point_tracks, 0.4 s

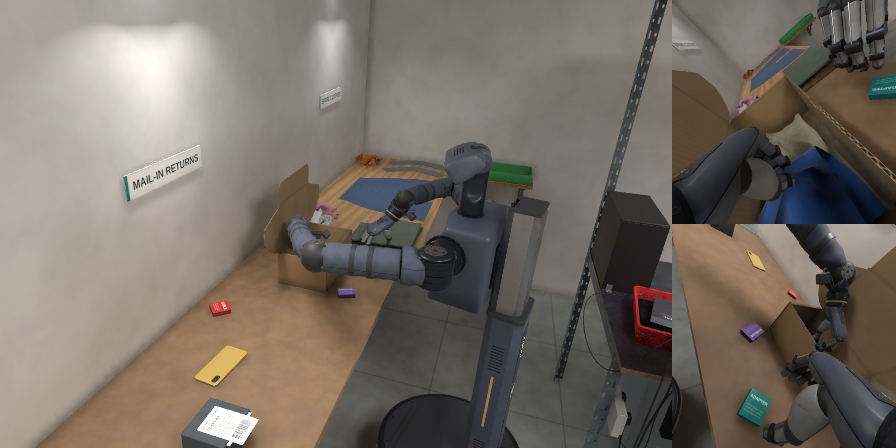R 156 102 1834, -3 91 41, -95 10 -28, 70, tips 15 4 125, 21 89 126, 4 89 126, -13 90 121, -27 90 108. L -84 125 1857, 1 86 51, -33 49 -81, 0, tips 15 -37 125, 21 -53 126, 4 -52 126, -12 -47 122, -28 -49 109. Base. Camera 1742, 3 -91 -41
0: (378.2, 220.9, 1.785)
1: (387.2, 248.5, 1.847)
2: (365.1, 251.3, 1.821)
3: (0.015, 0.004, 0.125)
4: (0.021, 0.089, 0.126)
5: (0.004, 0.089, 0.126)
6: (-0.013, 0.090, 0.121)
7: (-0.027, 0.090, 0.108)
10: (311.9, 228.9, 1.796)
11: (312.1, 257.1, 1.849)
12: (314.0, 254.3, 1.866)
13: (0.015, -0.037, 0.125)
14: (0.021, -0.053, 0.126)
15: (0.004, -0.052, 0.126)
16: (-0.012, -0.047, 0.122)
17: (-0.028, -0.049, 0.109)
base: (0.000, 0.000, 0.000)

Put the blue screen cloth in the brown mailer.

0: (378.2, 220.9, 1.784)
1: (387.2, 248.6, 1.846)
2: (365.1, 251.4, 1.821)
7: (-0.027, 0.091, 0.108)
10: (312.7, 230.0, 1.808)
11: (313.1, 257.8, 1.863)
12: (315.0, 254.9, 1.879)
13: (0.019, -0.071, 0.108)
14: (0.019, -0.031, 0.116)
15: (0.005, -0.041, 0.120)
17: (-0.027, -0.049, 0.109)
